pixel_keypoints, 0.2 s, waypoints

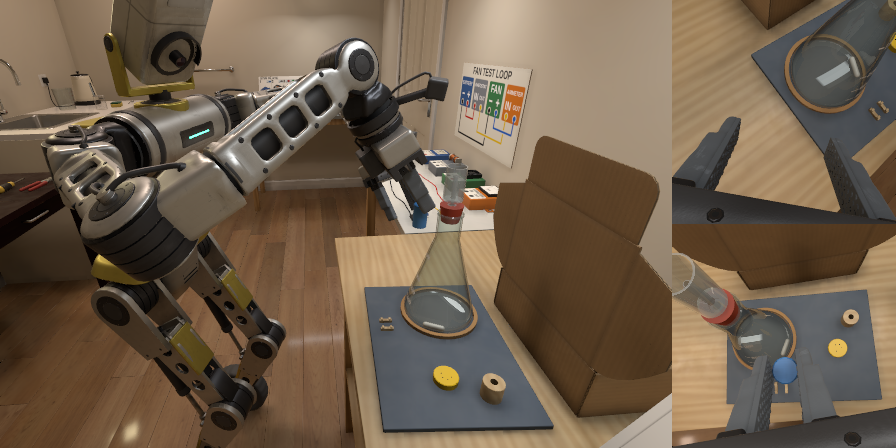R 126 -36 521, 54 71 45, 16 43 -89, 20. L 147 -32 783, 40 92 -1, -73 31 -61, 70. Camera 489, -2 -89 -45

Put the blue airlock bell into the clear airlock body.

R567258572599361547606368557 L543403500
